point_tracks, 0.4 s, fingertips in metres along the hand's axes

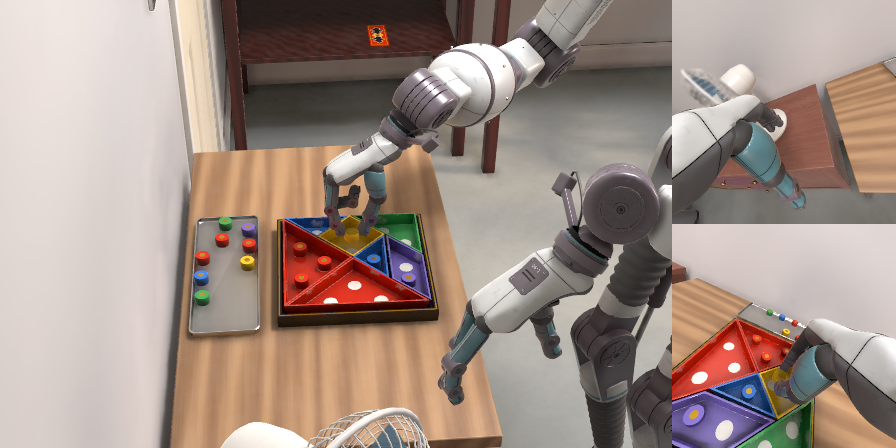R 27 3 1752, -3 90 44, -100 0 -6, 7, tips 21 38 153, 24 77 155, 9 54 84. L 202 170 1231, 1 79 61, 91 -26 31, 119, tips 21 13 152, 30 -130 154, 6 -130 154. Base. Camera 1132, -1 -79 -61
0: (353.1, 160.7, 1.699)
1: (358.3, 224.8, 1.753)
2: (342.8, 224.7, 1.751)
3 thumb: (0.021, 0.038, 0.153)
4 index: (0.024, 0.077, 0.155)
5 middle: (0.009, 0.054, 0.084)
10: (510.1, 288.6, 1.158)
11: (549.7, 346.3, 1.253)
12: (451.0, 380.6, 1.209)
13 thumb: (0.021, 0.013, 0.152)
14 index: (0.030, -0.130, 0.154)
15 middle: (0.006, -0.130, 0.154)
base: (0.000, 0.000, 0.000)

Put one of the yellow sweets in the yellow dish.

0: (354.1, 167.0, 1.706)
1: (357.3, 230.7, 1.759)
2: (345.8, 230.6, 1.758)
3 thumb: (0.022, 0.042, 0.152)
4 index: (0.025, 0.072, 0.153)
10: (510.2, 288.3, 1.158)
11: (549.8, 346.0, 1.253)
12: (451.1, 380.3, 1.209)
